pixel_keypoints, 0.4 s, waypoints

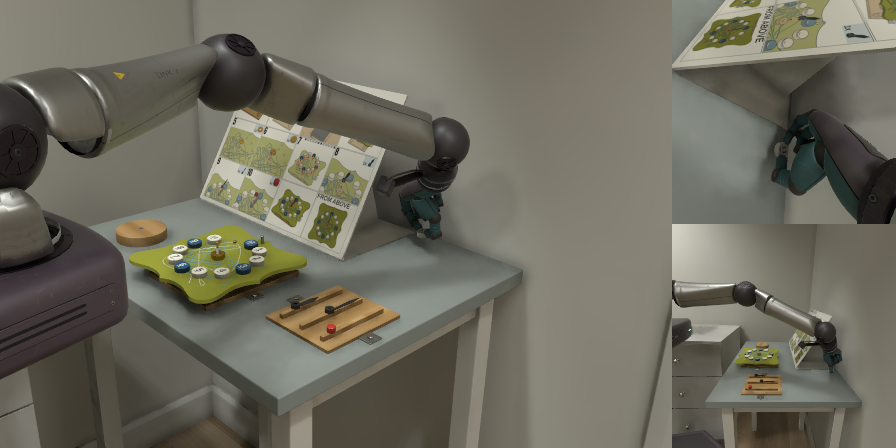R 161 18 1276, 27 84 47, -41 -34 85, 9, tips 18 29 107, 19 62 108, 7 44 68, -9 40 60, -21 39 54. Base. Camera 507, 2 -93 -37

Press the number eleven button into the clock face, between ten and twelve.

R567427447586522451580516446t501513494i502486492m500500496r499501498l500501498 B500500500
